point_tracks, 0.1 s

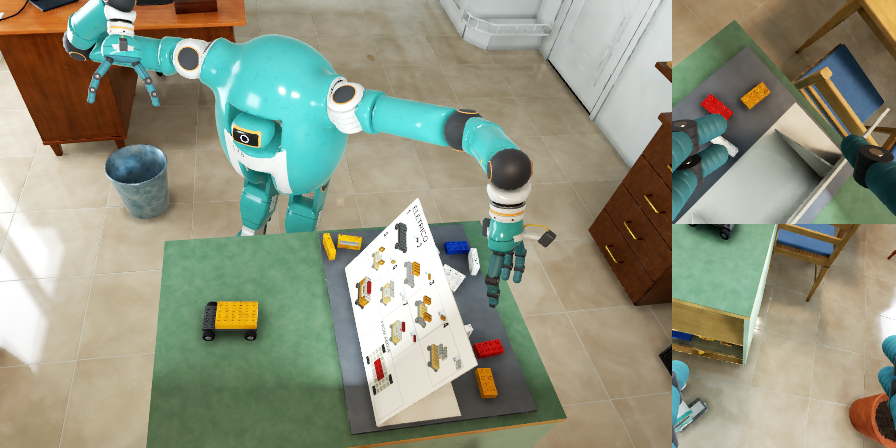R -522 -309 1243, -2 99 16, -88 6 -47, 126, tips 0 -75 146, 12 74 147, -12 74 147. L 317 118 959, 9 90 42, -59 39 -71, 77, tips 0 48 146, 12 -46 147, -12 -46 147. Base. Camera 1964, 8 -66 -75
0: (120.7, 46.6, 1.224)
1: (154.1, 99.2, 1.277)
2: (90.1, 95.6, 1.209)
3: (0.000, -0.075, 0.146)
4: (0.012, 0.074, 0.147)
5: (-0.012, 0.074, 0.147)
10: (505.2, 228.5, 0.908)
11: (492.6, 297.8, 0.925)
12: (510.8, 273.2, 0.993)
13: (0.000, 0.048, 0.146)
14: (0.012, -0.046, 0.147)
15: (-0.012, -0.046, 0.147)
base: (0.000, 0.000, 0.000)

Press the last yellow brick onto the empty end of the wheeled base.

0: (120.7, 46.7, 1.224)
1: (154.1, 99.2, 1.277)
2: (90.0, 95.6, 1.209)
10: (523.8, 234.4, 0.927)
11: (517.8, 303.1, 0.943)
12: (522.1, 274.6, 1.021)
14: (0.012, -0.047, 0.147)
15: (-0.012, -0.047, 0.147)
